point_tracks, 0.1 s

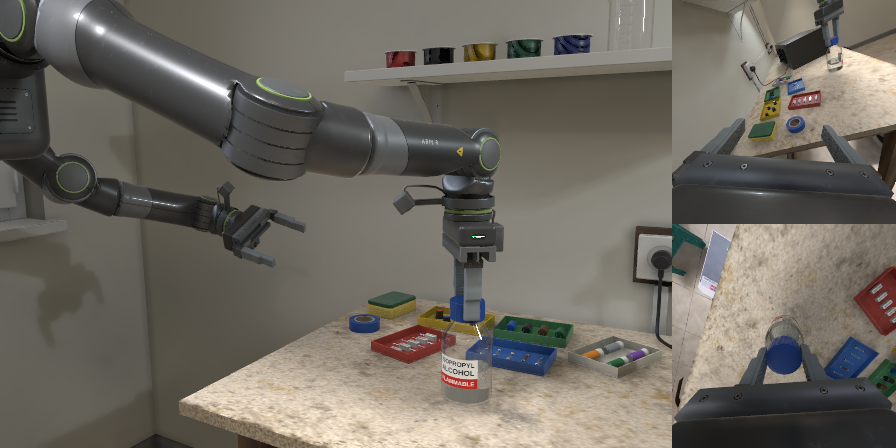R 180 112 833, 2 99 16, -3 -16 99, 46. L -106 40 1261, 88 30 -37, -48 57 -67, 110. Camera 1122, -2 -99 -16
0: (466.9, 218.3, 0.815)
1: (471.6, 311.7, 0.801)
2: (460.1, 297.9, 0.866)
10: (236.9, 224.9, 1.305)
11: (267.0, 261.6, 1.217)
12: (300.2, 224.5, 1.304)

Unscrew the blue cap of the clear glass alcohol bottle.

0: (451.3, 196.3, 0.849)
1: (452.4, 284.5, 0.841)
2: (448.2, 274.9, 0.896)
10: (234.7, 230.6, 1.308)
11: (268.9, 262.8, 1.221)
12: (297.9, 229.5, 1.320)
